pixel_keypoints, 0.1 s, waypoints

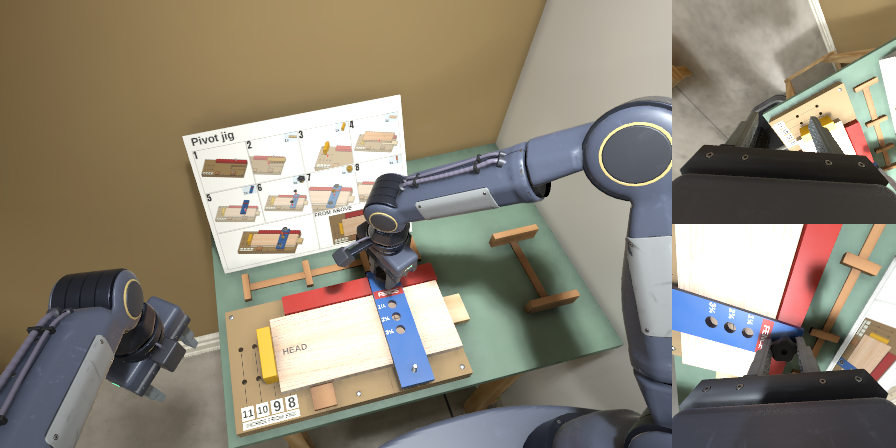R 90 97 825, 4 57 82, -59 -64 48, 34. L -240 211 638, 5 57 82, 38 -77 51, 73. Base. Camera 1673, -4 -57 -82

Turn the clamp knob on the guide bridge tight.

R550523498548581507546567490 L303669499 B500500500
